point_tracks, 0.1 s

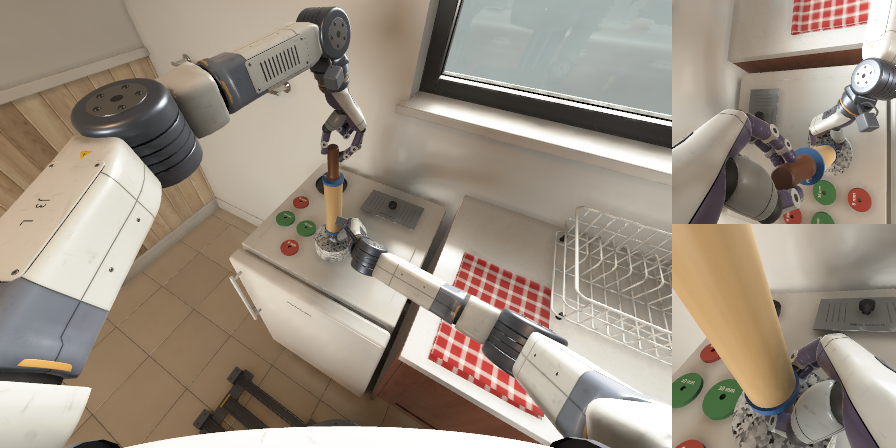R -3 26 824, -64 15 75, 51 -65 56, 21, tips 14 27 125, 23 62 126, 6 64 125, -10 43 56, -22 42 51. L -4 -163 601, -40 63 66, -91 -18 -38, 25, tips 15 -26 125, 24 -64 126, 7 -67 126, -10 -43 56, -22 -42 51. Base. Head 0 49. Camera 715, 0 -65 -76
0: (361.9, 226.3, 0.733)
1: (330.6, 236.1, 0.812)
2: (337.3, 227.2, 0.835)
3: (0.014, 0.027, 0.125)
4: (0.023, 0.062, 0.126)
5: (0.006, 0.064, 0.125)
6: (-0.010, 0.043, 0.056)
7: (-0.022, 0.042, 0.051)
10: (357.8, 101.2, 0.521)
11: (324.1, 148.0, 0.592)
12: (342.1, 153.6, 0.609)
13: (0.015, -0.026, 0.125)
14: (0.024, -0.064, 0.126)
15: (0.007, -0.067, 0.126)
16: (-0.010, -0.043, 0.056)
17: (-0.022, -0.042, 0.051)
base: (0.000, 0.000, 0.000)
head: (-0.004, 0.862)

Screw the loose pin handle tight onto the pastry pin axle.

0: (362.1, 226.3, 0.733)
1: (332.0, 234.4, 0.816)
2: (336.3, 228.8, 0.831)
3: (0.015, 0.043, 0.121)
4: (0.023, 0.054, 0.123)
5: (0.007, 0.058, 0.124)
7: (-0.021, 0.041, 0.051)
10: (358.3, 103.7, 0.514)
11: (327.3, 148.4, 0.596)
12: (339.3, 153.6, 0.604)
13: (0.014, -0.036, 0.122)
14: (0.023, -0.060, 0.125)
15: (0.007, -0.061, 0.123)
17: (-0.021, -0.042, 0.050)
